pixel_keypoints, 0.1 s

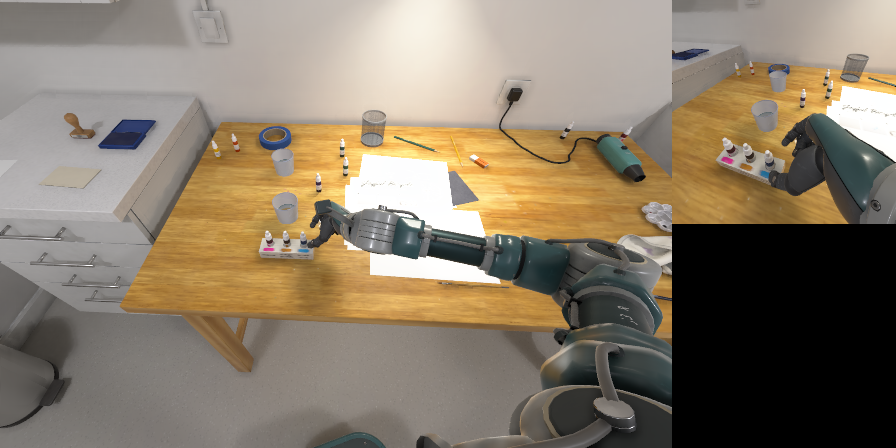R -54 23 692, -60 49 63, 2 -77 63, 27, tips 15 18 125, 15 76 126, 7 43 74, -10 40 66, -21 39 60. Base. Head -17 50. Camera 615, 0 -64 -77

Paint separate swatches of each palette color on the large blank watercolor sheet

R511469490479524487480496494t500500500i500500500m500500499r500500500l500500500 B500500500
